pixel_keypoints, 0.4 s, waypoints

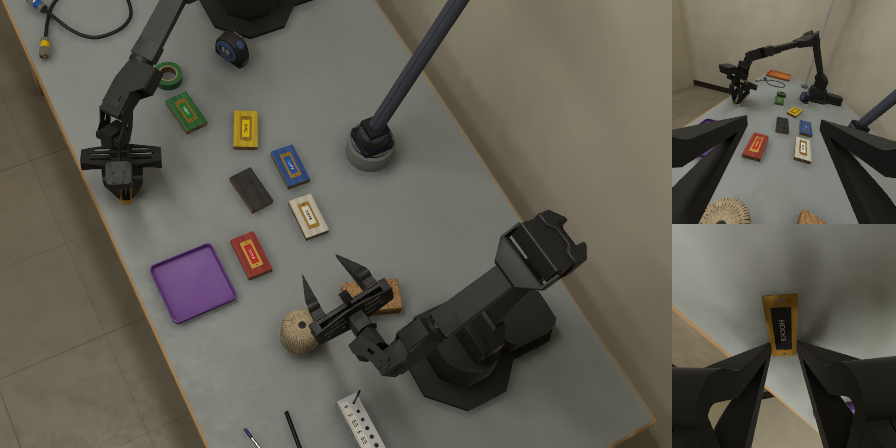R -417 -59 1782, -8 74 67, 99 -5 16, 23. L -21 81 1538, -53 -70 49, 84 -51 18, 66. Camera 1603, 11 -46 -88

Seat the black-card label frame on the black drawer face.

R259384496254456496273455495 L524648500508550500465589500
